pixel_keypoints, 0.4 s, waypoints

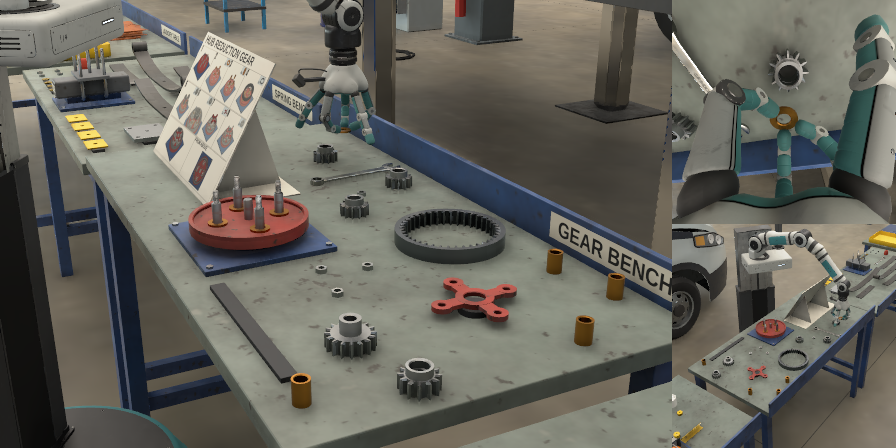R 17 -205 1927, 1 93 37, 65 -29 70, 27, tips 0 -23 133, 101 -33 138, 13 17 133, -12 17 133, -100 -33 140. Base. Camera 584, -2 -93 -37

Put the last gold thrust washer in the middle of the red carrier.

R526284452521371456532366451t500506496i490503506m495494496r503495496l500500499
